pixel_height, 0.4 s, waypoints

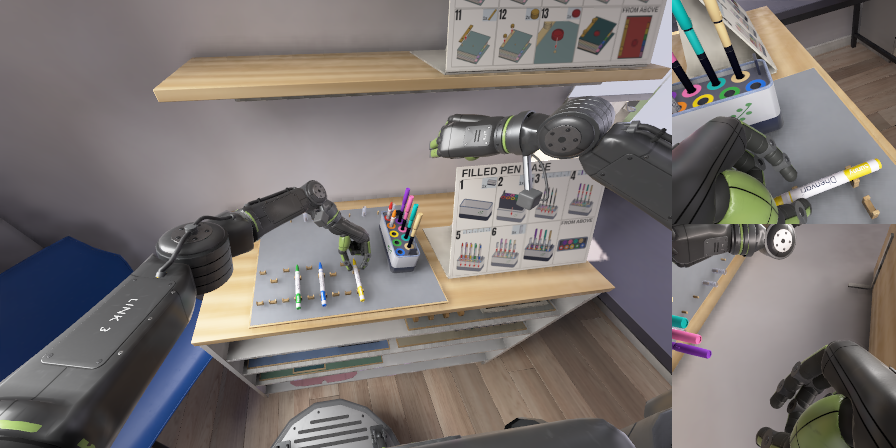R 239 271 483, 10 59 80, -99 -1 12, 8, tips 20 27 125, 21 61 126, 5 39 109, -9 34 64, -20 35 59. L 53 546 374, 6 90 -43, -99 0 -13, 5, tips 21 -30 125, 21 -64 126, 5 -37 69, -9 -34 64, -20 -36 59. Base. Camera 585, 0 72 69, 100 0 0

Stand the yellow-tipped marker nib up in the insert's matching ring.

R443151315500500500499t500500500i500499500m500500500r500500500l501499501 L355269025496500499501t499500500i500500500m500500500r500501500l501500501 B500500500
